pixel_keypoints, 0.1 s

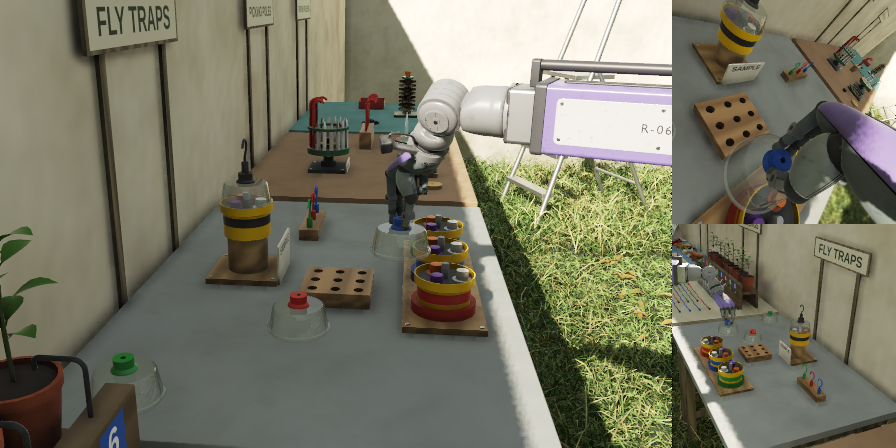R 110 -9 1183, 0 96 29, -31 -27 91, 19, tips 15 29 122, 24 62 123, 6 64 123, -8 29 64, -17 31 56. Base. Camera 521, 0 -95 -30

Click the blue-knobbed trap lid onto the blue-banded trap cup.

R584371547586474549580469537t502522492i498489497m500488495r500500499l500500501
